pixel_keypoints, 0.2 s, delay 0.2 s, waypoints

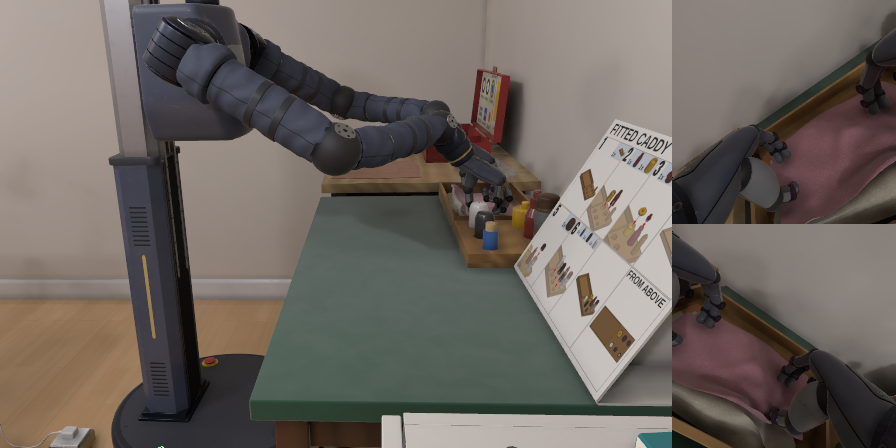R 336 -32 1347, 5 93 37, 100 -2 -8, 34, tips 15 22 125, 24 72 125, 6 72 125, -10 41 66, -22 39 59. L 361 -82 1505, 5 98 21, -100 3 8, 34, tips 15 -23 124, 23 -72 125, 7 -72 125, -10 -41 66, -21 -39 59. Base. Camera 1150, -3 -96 -29

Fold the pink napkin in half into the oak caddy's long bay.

R648403501632480501659479500t500500499i501500500m501500501r500500499l500501499 L639381501626453501651451500t500501500i501501500m499501500r500500500l500500499 B500500499
